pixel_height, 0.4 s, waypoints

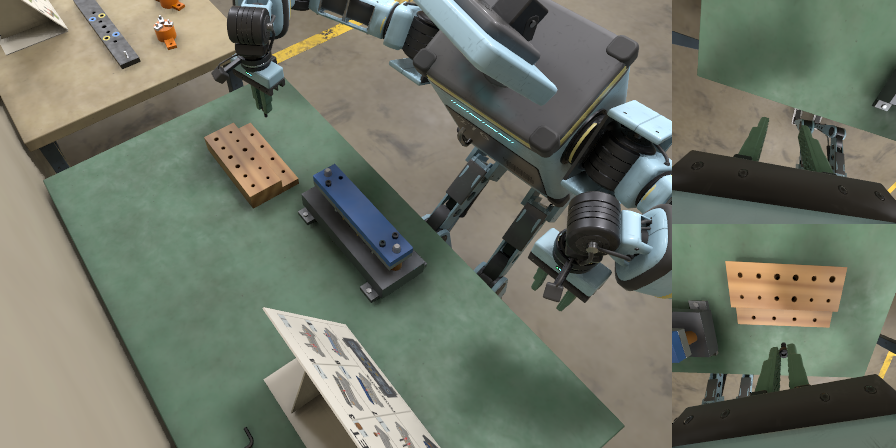R -187 858 916, 0 100 1, -77 0 64, 11. L 346 855 435, 0 100 -1, -65 1 76, 42. Base. Camera 1028, -2 82 57, 100 3 0

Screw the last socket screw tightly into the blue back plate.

R302133170500448500489 L550292173 B500500500
